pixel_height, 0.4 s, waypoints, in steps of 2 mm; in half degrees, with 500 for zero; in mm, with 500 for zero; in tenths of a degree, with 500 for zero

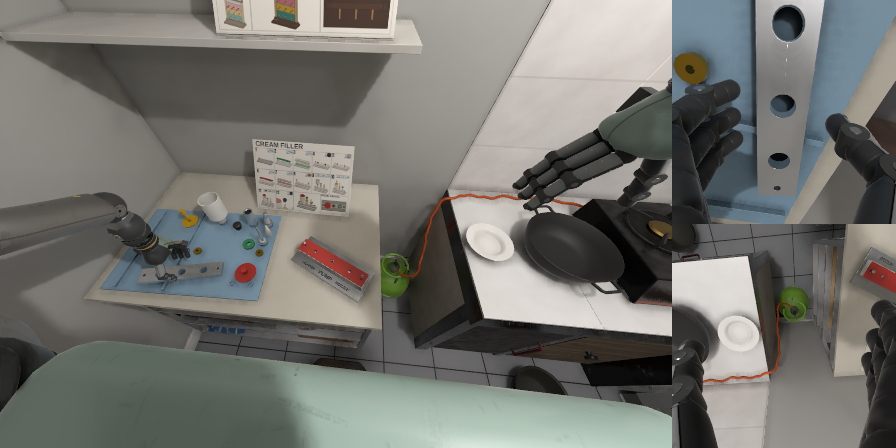R 377 251 245, 0 100 0, -99 0 10, 126, tips 0 -75 145, 23 74 147, 0 74 147, -23 74 147. L -557 716 352, 0 100 0, 12 0 -99, 68, tips 0 43 144, 23 -42 146, 0 -42 146, -23 -42 147. Base. Camera 1612, 0 80 60, 100 0 0

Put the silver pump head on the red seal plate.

R578194680500500500500t500500500i500500500m500500500r500500500 L181268432501498500497t500498500i500502500m500502500r500502500 B500500500
